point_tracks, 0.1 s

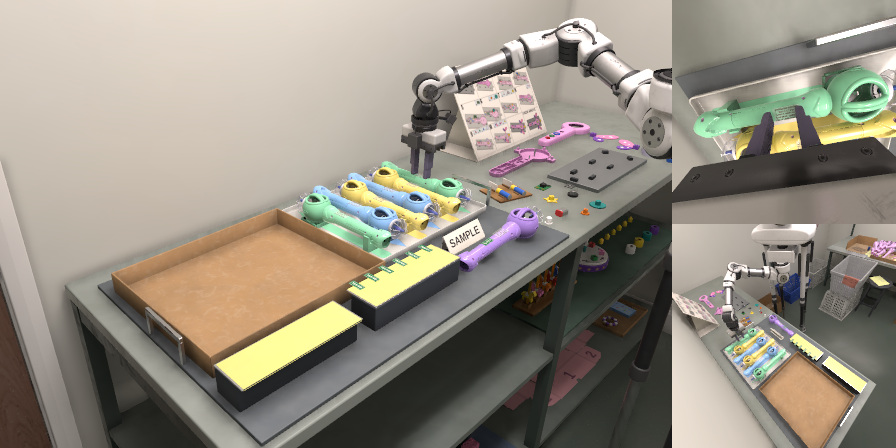R 225 -139 1541, 0 88 47, 68 35 -65, 31. Base. Camera 663, 0 -89 -46
0: (423.1, 127.2, 1.485)
1: (412.4, 167.9, 1.558)
2: (427.3, 173.4, 1.525)
base: (0.000, 0.000, 0.000)

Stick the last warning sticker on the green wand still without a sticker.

0: (422.5, 124.1, 1.482)
1: (411.4, 164.6, 1.557)
2: (426.3, 170.4, 1.524)
